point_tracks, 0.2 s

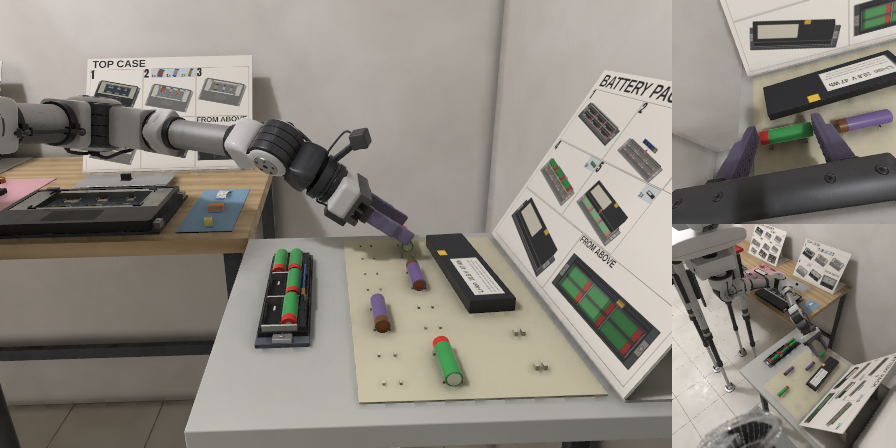R 100 4 821, 84 51 20, 1 36 -93, 64. Camera 340, -2 -93 -35
0: (334.7, 184.5, 0.797)
1: (396.9, 216.2, 0.860)
2: (403.5, 236.0, 0.781)

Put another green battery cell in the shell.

0: (332.3, 167.0, 0.793)
1: (397.2, 206.5, 0.841)
2: (394.9, 224.6, 0.768)
